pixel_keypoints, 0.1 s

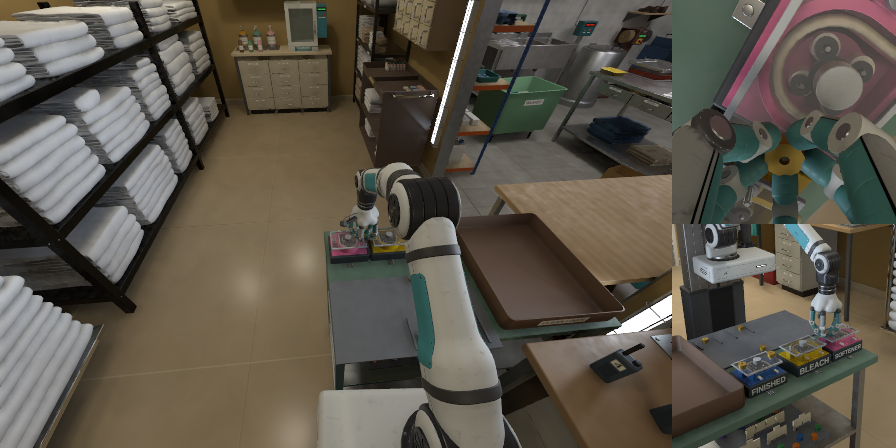R 102 43 1004, 0 72 69, 27 -67 69, 19, tips 0 -17 146, 16 -6 146, 12 14 146, -9 14 147, -16 -5 146. Base. Camera 1673, 0 -72 -70

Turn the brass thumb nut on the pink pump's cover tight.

R528480500523517507527512493t500513493i480507488m484486487r512481487l519509487 B500500500
